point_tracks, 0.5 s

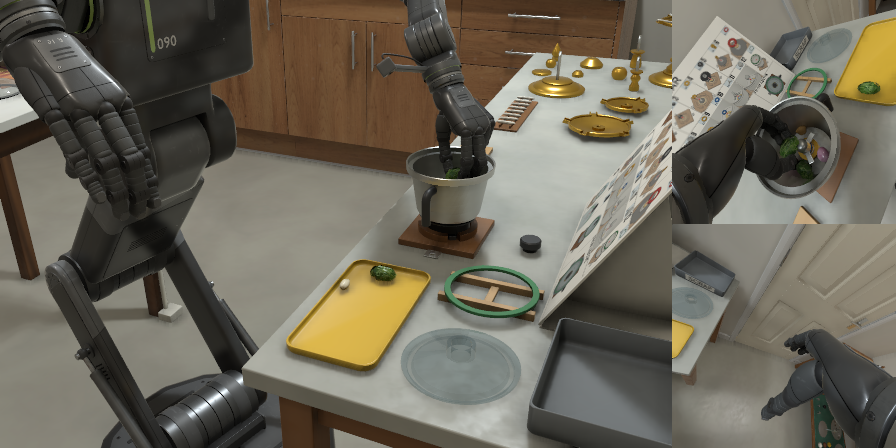R -212 -39 670, 3 89 46, 76 28 -59, 96, tips 15 -12 123, 21 106 124, 4 106 125, -13 107 122, -28 104 102. L 200 -87 1192, 2 89 45, -51 -38 77, 24, tips 16 -27 124, 24 -68 125, 6 -64 124, -10 -43 56, -22 -42 51. Base. Camera 584, -3 -89 -46
0: (83.4, 51.8, 0.615)
1: (73.4, 166.0, 0.704)
2: (144.8, 196.8, 0.636)
3: (0.015, -0.012, 0.123)
4: (0.021, 0.106, 0.124)
5: (0.004, 0.106, 0.125)
6: (-0.013, 0.107, 0.122)
7: (-0.028, 0.104, 0.102)
10: (460.1, 100.0, 1.137)
11: (447.8, 166.0, 1.209)
12: (464.7, 174.7, 1.175)
13: (0.016, -0.027, 0.124)
14: (0.024, -0.068, 0.125)
15: (0.006, -0.064, 0.124)
16: (-0.010, -0.043, 0.056)
17: (-0.022, -0.042, 0.051)
base: (0.000, 0.000, 0.000)

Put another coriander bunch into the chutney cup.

0: (83.5, 51.6, 0.615)
1: (73.5, 165.8, 0.704)
2: (145.0, 196.6, 0.636)
10: (460.2, 97.7, 1.135)
11: (447.1, 163.6, 1.208)
12: (465.7, 173.1, 1.171)
13: (0.016, -0.024, 0.124)
14: (0.024, -0.071, 0.125)
15: (0.006, -0.067, 0.124)
17: (-0.021, -0.042, 0.051)
